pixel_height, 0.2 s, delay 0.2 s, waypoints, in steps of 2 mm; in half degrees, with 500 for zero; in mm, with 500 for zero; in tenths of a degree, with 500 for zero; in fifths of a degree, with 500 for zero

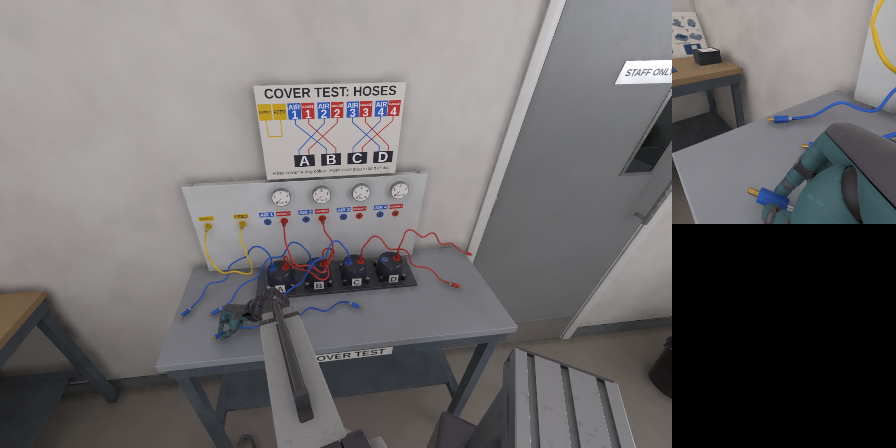R -352 810 561, -49 79 -37, -64 -3 77, 0, tips 18 38 121, 16 60 122, 7 33 70, -8 29 67, -17 29 62. Base. Head -64 35. Camera 1696, 0 58 82, 100 0 0

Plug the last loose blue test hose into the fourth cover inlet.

R222327451500500500501t501519491i503481494m500500500r499500496l502501504 E501500
